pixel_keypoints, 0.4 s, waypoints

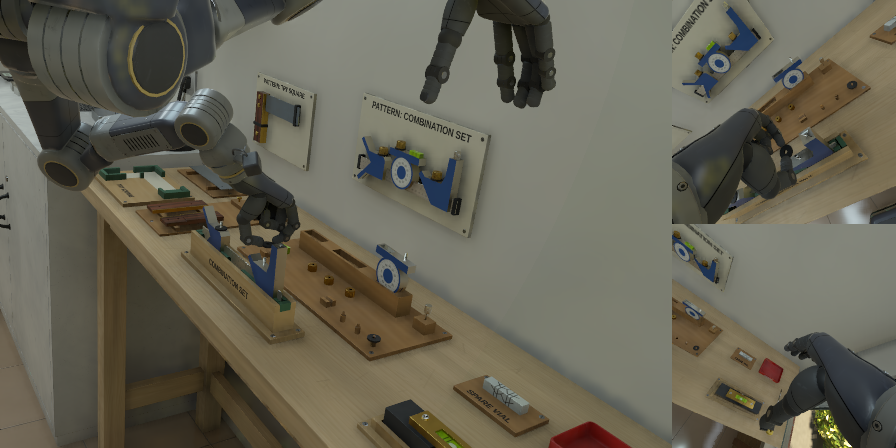R 139 -133 675, -12 93 34, 82 -10 56, 96, tips 15 -12 123, 21 106 124, 4 106 125, -13 107 122, -28 104 102. L -112 36 1085, -12 93 35, -82 10 -56, 8, tips 17 -30 107, 18 -62 109, 7 -45 65, -10 -43 57, -22 -42 52. Base. Camera 534, 12 -93 -34

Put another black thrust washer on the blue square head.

R660126500 L436429500424536502435534498t500497498i500505498m500500500r500500500l500500500 B500500500
